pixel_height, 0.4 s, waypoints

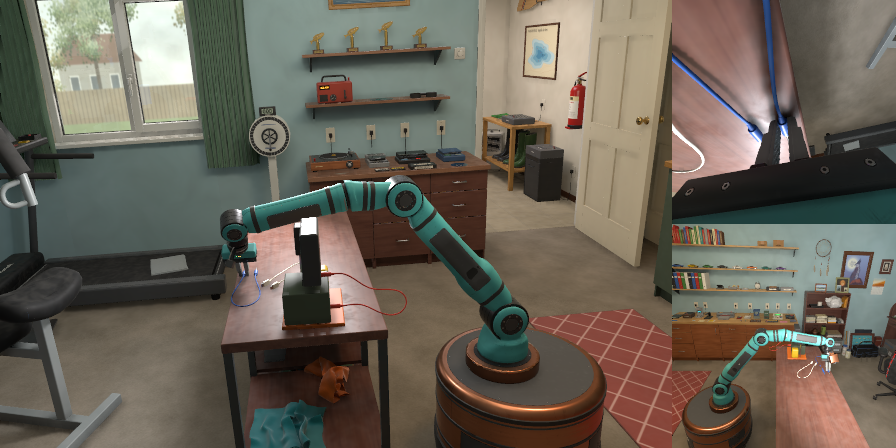R -361 718 1712, -2 91 42, -100 -1 -4, 12. Base. Camera 734, -2 31 95, 100 5 0

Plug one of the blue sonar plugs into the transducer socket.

R242259062501500500489 B500500500
